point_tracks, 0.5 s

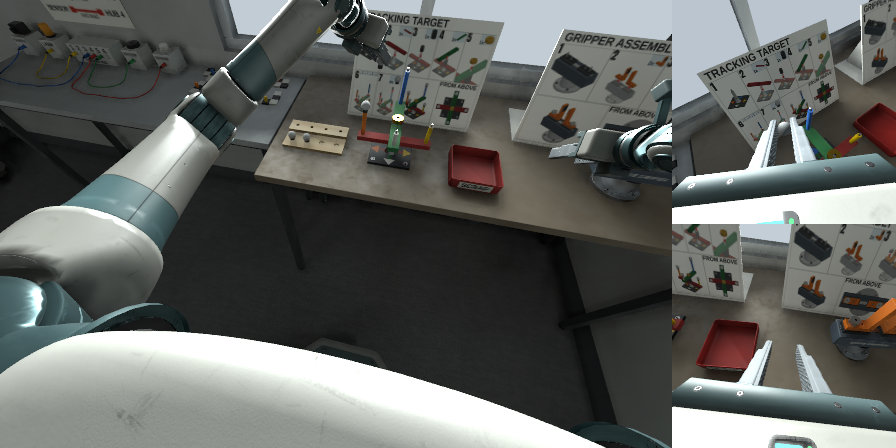R 538 -157 587, 21 -19 96, 96 25 -16, 44. L 120 -440 670, 49 -12 86, 75 55 -35, 23. Base. Camera 567, 0 -54 -84
0: (611.0, 150.5, 0.472)
1: (552.4, 152.2, 0.592)
2: (582.9, 157.9, 0.582)
10: (362.1, 32.6, 0.567)
11: (387.1, 59.0, 0.662)
12: (373.8, 53.7, 0.677)
base: (0.000, 0.000, 0.000)

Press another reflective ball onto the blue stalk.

0: (611.1, 150.5, 0.471)
1: (552.5, 152.2, 0.592)
2: (583.0, 157.9, 0.582)
10: (398.0, 10.9, 0.537)
11: (418.6, 41.9, 0.632)
12: (412.3, 39.1, 0.640)
